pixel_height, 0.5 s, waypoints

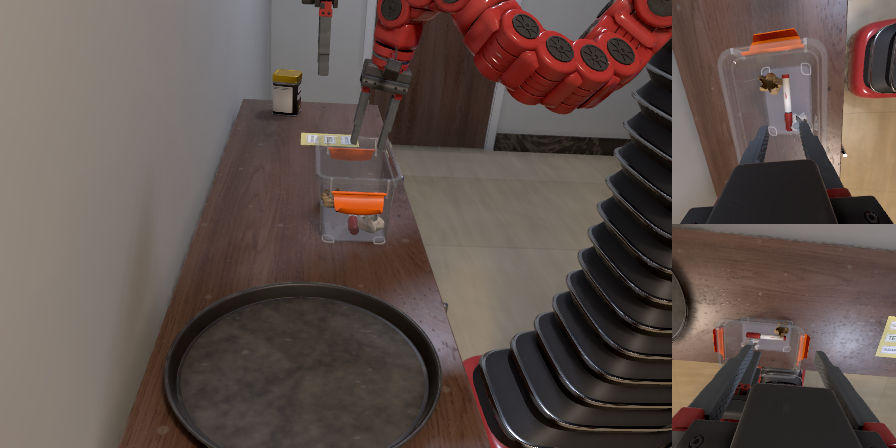R -9 242 1067, 0 100 0, -4 0 100, 80. L 80 364 1015, -17 99 2, 98 17 4, 39. Camera 533, 3 47 88, 100 -6 0

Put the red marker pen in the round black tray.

R322061291500500500500 L353201042498500481500
